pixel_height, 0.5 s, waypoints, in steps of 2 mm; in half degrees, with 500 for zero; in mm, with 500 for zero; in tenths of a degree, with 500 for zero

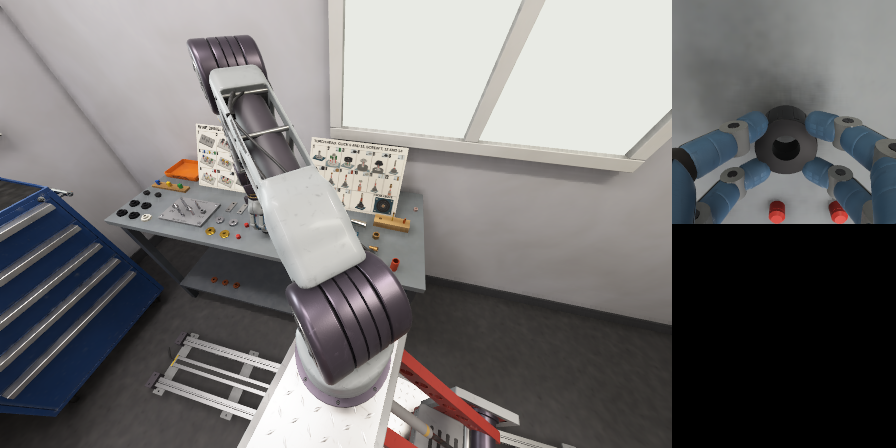R -289 667 637, 0 100 1, -22 0 -98, 25, tips 19 -18 146, 18 23 146, -18 21 146, -18 -18 146. Base. Camera 1518, 0 72 69, 100 0 0

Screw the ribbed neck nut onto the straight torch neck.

R282213461500500500485t499517493i500475490m500477490r500523490 B500500500
